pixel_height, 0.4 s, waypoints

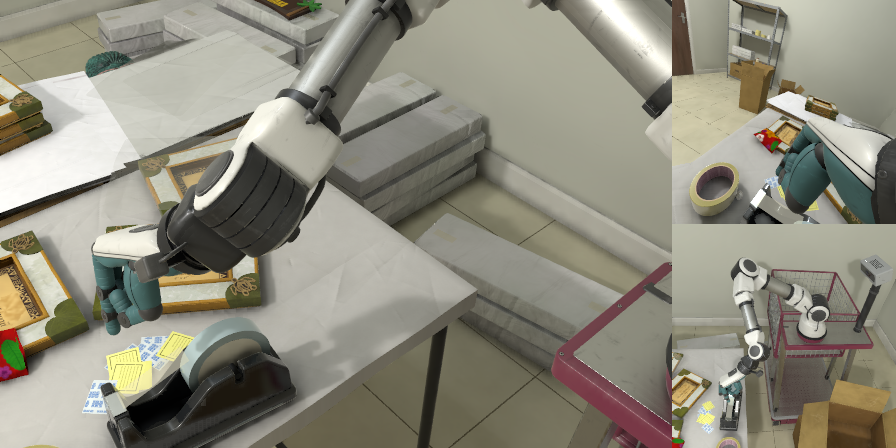R -214 556 503, -27 95 -17, -73 -8 68, 0, tips 21 44 81, 17 48 125, 6 43 74, -10 40 66. Camera 762, 1 64 76, 100 -1 0

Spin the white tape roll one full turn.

R104289255500500500500t501501501i499500500m500500500r500500500
